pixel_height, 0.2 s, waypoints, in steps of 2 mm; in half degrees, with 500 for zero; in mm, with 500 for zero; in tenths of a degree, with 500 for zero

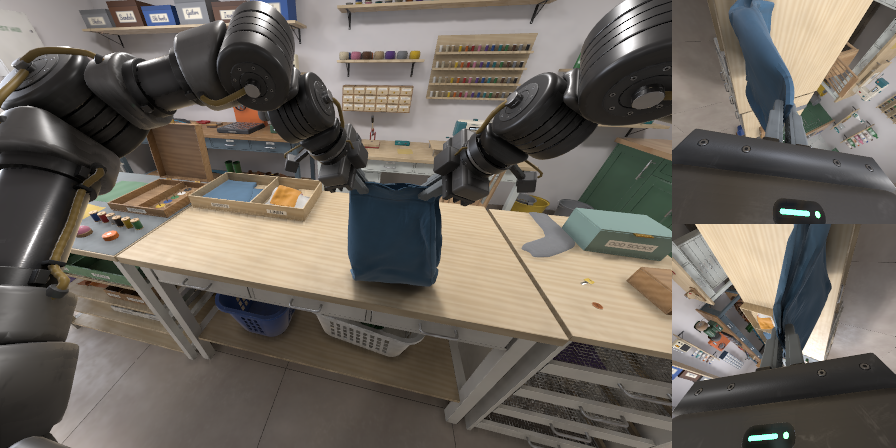R 182 205 410, -29 75 59, -18 57 -80, 6. L 57 206 439, 51 75 42, 18 -57 80, 5. Base. Camera 1451, 0 57 82, 100 0 0

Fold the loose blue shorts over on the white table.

R425190624501500500500 L362183625501500499495 B500500500
